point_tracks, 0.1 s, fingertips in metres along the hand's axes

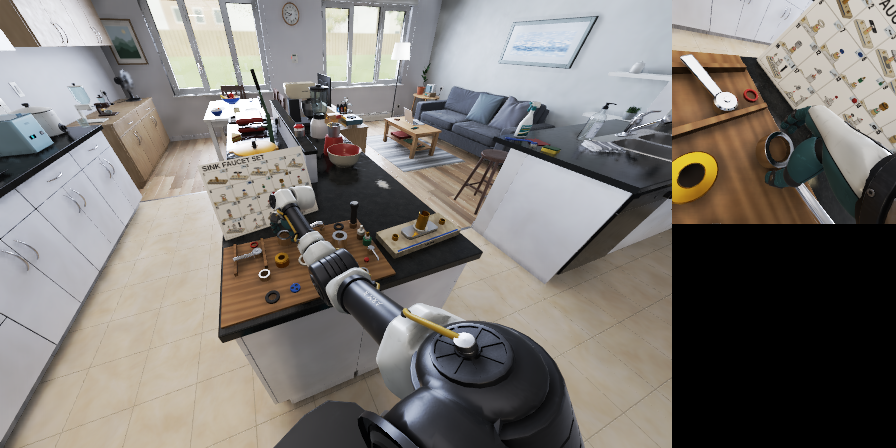R -200 38 868, 0 78 63, -80 -38 47, 74, tips 15 2 125, 24 91 126, 6 91 125, -10 40 66, -22 39 60. Base. Head -42 38. Camera 624, 0 -78 -63
0: (278.4, 207.5, 0.793)
1: (292.0, 237.8, 0.846)
2: (275.3, 228.3, 0.890)
3 thumb: (0.015, 0.002, 0.125)
4 index: (0.024, 0.091, 0.126)
5 middle: (0.006, 0.091, 0.125)
6 ring: (-0.010, 0.040, 0.066)
7 little: (-0.022, 0.039, 0.060)
base: (0.000, 0.000, 0.000)
head: (-0.733, 0.671)

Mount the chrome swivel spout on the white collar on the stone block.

0: (278.7, 209.6, 0.798)
1: (292.2, 239.6, 0.852)
2: (275.5, 230.0, 0.895)
4 index: (0.023, 0.091, 0.126)
7 little: (-0.021, 0.039, 0.060)
